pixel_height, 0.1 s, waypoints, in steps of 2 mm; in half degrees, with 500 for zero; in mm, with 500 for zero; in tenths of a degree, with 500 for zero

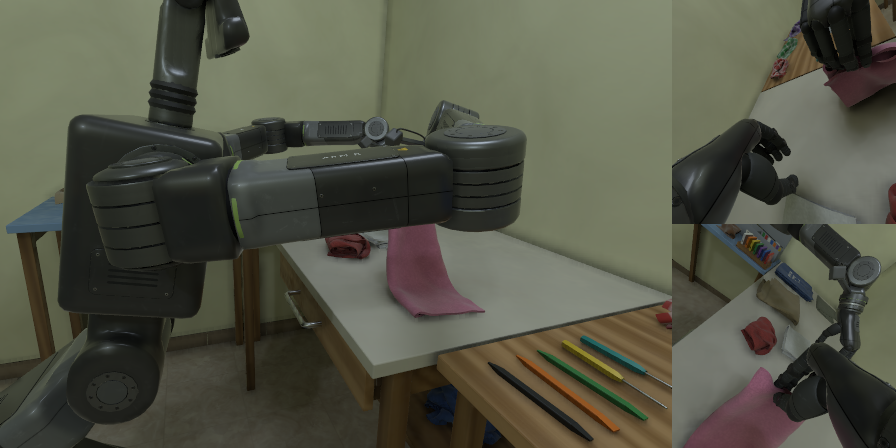R 157 189 792, -1 100 6, -28 -6 96, 1, tips 14 36 124, 21 52 126, 5 52 126, -12 47 122, -28 49 109. L 205 212 983, 7 100 -6, -82 9 56, 28, tips 15 -25 124, 21 -68 125, 4 -69 125, -12 -69 122, -28 -71 109. Base. Camera 1139, 1 26 96, 100 -4 0

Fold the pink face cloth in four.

R402218468500500500499t505531485i498478490m500490494r500500500l500500500 L410206463500499500501t500501500i500500500r500500500l500500500 B500500500
